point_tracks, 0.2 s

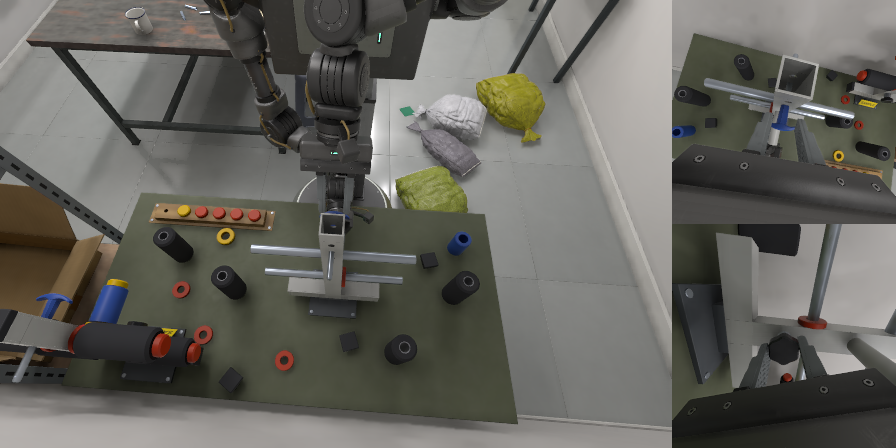R -2 91 817, -7 89 -45, 33 -40 -85, 38. L -3 -33 562, -3 83 55, -100 -6 3, 32. Base. Camera 884, 0 -45 -89
0: (337.6, 217.2, 0.871)
1: (330.8, 261.7, 0.842)
2: (338.2, 254.7, 0.792)
10: (336.0, 138.2, 0.495)
11: (318.9, 203.8, 0.562)
12: (348.2, 205.5, 0.561)
base: (0.000, 0.000, 0.000)

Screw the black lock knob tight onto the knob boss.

0: (337.6, 218.2, 0.871)
1: (335.6, 262.5, 0.838)
2: (332.9, 255.6, 0.795)
10: (335.9, 138.7, 0.495)
11: (318.9, 204.2, 0.562)
12: (348.2, 206.0, 0.560)
